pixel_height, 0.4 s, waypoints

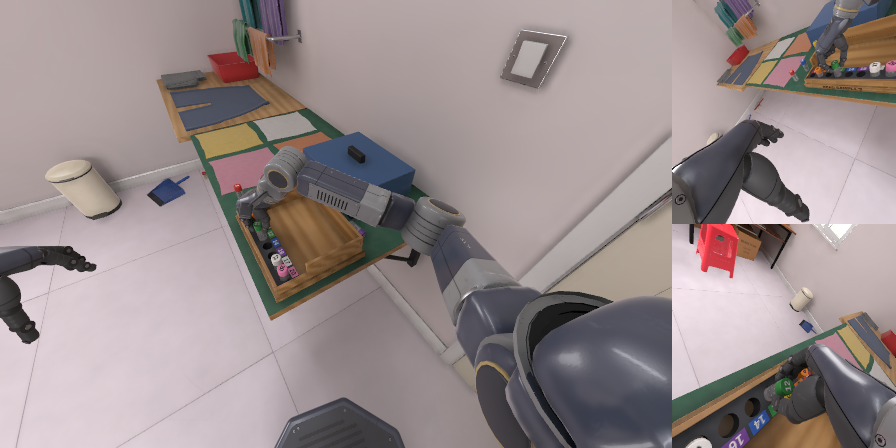R -204 474 439, 0 100 0, -90 0 44, 18, tips 15 30 124, 24 63 126, 6 63 125, -10 41 60, -21 40 54. L -441 362 183, 1 100 0, 2 0 -100, 96, tips 15 12 123, 21 -106 124, 4 -106 125, -13 -107 122, -28 -104 102. Base. Camera 555, 0 72 69, 100 0 0

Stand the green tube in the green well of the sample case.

R259229071500500500486t501503500i500498499m500499500r500500501l500500500 L059296193500500500500
